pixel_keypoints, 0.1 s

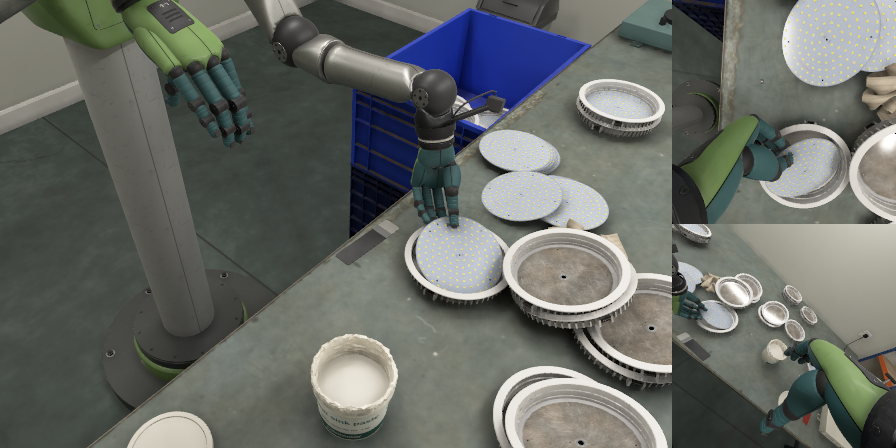R -154 -134 669, 0 73 69, 82 39 -41, 96, tips 15 -12 123, 21 106 124, 4 106 125, -13 107 122, -28 104 102. L 201 -4 964, 14 97 -19, -2 -19 -98, 0, tips 16 -43 123, 22 -54 126, 5 -53 125, -12 -51 122, -28 -49 109. Camera 718, 0 -73 -69

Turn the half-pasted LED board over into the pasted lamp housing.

R353185500 L605398487616499503613500503t499465479i497527485m500511494r500504497l500499500
